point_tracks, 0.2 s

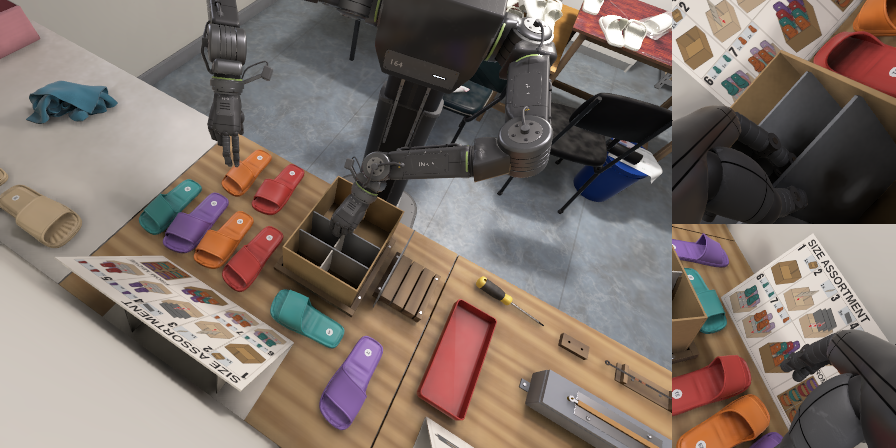R -221 -174 779, -10 50 86, -3 86 -51, 81, tips 13 -8 104, 20 86 105, 5 87 105, -8 33 56, -18 33 50. L 8 13 905, -14 54 83, 63 -60 49, 0, tips 14 -33 105, 21 -46 105, 4 -44 106, -8 -36 47, -18 -35 43. Base. Camera 1690, 11 -51 -86
0: (227.4, 102.1, 0.676)
1: (239.9, 129.0, 0.804)
2: (231.8, 162.5, 0.753)
3: (0.013, -0.008, 0.104)
4: (0.020, 0.086, 0.105)
5: (0.005, 0.087, 0.105)
6: (-0.008, 0.033, 0.056)
7: (-0.018, 0.033, 0.050)
10: (345.5, 200.7, 0.805)
11: (340.5, 225.7, 0.910)
12: (335.7, 230.4, 0.900)
13: (0.014, -0.033, 0.105)
14: (0.021, -0.046, 0.105)
15: (0.004, -0.044, 0.106)
16: (-0.008, -0.036, 0.047)
17: (-0.018, -0.035, 0.043)
base: (0.000, 0.000, 0.000)

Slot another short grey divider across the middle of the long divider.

0: (227.4, 102.1, 0.676)
1: (240.0, 129.0, 0.804)
2: (231.9, 162.5, 0.753)
3: (0.013, -0.008, 0.105)
10: (345.7, 201.1, 0.806)
11: (340.8, 225.8, 0.911)
12: (335.6, 230.9, 0.901)
13: (0.014, -0.032, 0.104)
14: (0.021, -0.047, 0.105)
15: (0.004, -0.045, 0.106)
16: (-0.009, -0.036, 0.047)
17: (-0.018, -0.035, 0.042)
